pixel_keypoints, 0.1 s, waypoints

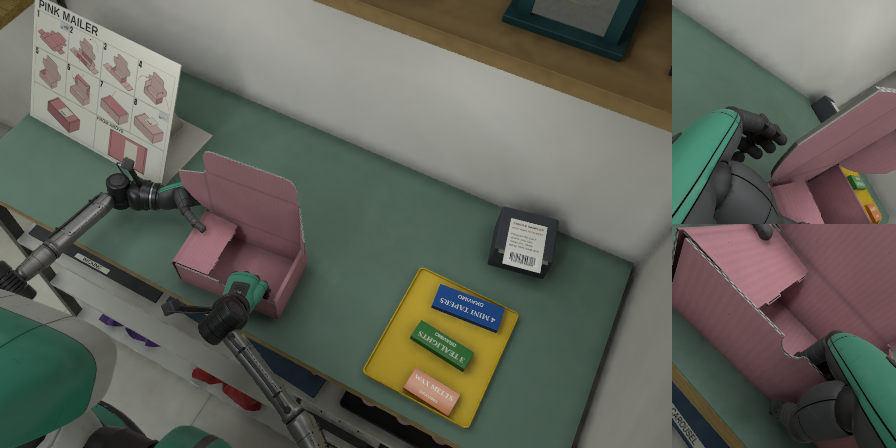R -191 162 1311, 0 46 89, 17 -87 45, 0, tips 16 43 123, 21 57 124, 4 54 124, -12 51 120, -28 55 109. L -248 -21 1356, 74 60 -31, -66 57 -48, 80, tips 15 1 124, 21 -94 126, 4 -94 125, -12 -95 121, -27 -94 107. Base. Camera 1208, 1 -54 -84

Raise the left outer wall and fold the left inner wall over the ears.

R399588509405631506408613508t500503499i500499499l500500500 L346435505366503507398465504t489498499i500500500m500501500r500500500l500499500 B500500500
